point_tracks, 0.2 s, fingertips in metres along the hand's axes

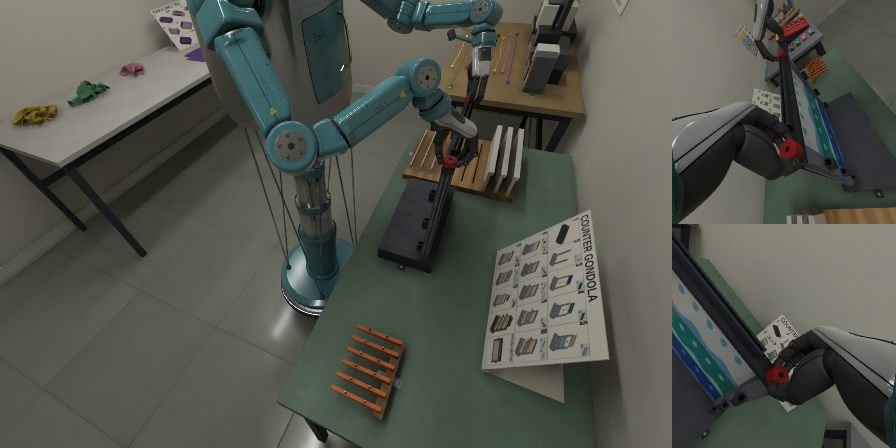R 274 -154 732, 5 67 74, 98 10 -16, 23, tips 14 27 124, 25 64 126, 7 65 125. L 410 -381 930, 6 66 75, 5 -75 66, 23, tips 16 -28 124, 24 -67 125, 7 -65 125. Base. Camera 1600, -5 -67 -74
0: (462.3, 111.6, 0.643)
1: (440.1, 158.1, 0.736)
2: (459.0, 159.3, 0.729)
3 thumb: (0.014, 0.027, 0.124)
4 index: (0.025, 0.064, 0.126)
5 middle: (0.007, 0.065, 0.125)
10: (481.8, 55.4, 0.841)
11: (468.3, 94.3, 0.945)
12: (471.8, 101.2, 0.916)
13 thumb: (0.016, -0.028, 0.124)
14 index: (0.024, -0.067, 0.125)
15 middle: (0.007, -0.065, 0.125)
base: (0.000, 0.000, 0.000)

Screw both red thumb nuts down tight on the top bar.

0: (461.3, 111.5, 0.645)
1: (443.2, 156.7, 0.740)
2: (454.5, 160.7, 0.727)
3 thumb: (0.018, 0.046, 0.119)
4 index: (0.023, 0.054, 0.123)
5 middle: (0.006, 0.057, 0.122)
10: (481.5, 55.1, 0.841)
11: (471.0, 95.5, 0.938)
12: (468.5, 99.6, 0.922)
13 thumb: (0.016, -0.044, 0.119)
14 index: (0.023, -0.059, 0.123)
15 middle: (0.006, -0.057, 0.122)
